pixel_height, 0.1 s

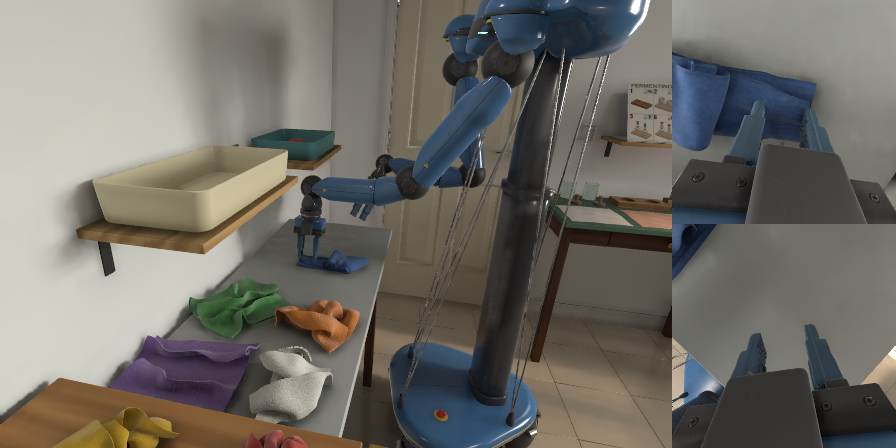R 98 488 1409, -45 83 -34, -60 0 80, 44. L -80 543 1164, -6 99 -9, -98 -4 21, 40. Base. Camera 577, 1 35 94, 100 -2 0

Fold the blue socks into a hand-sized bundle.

R358214090 L307253033500500499497 B500500500
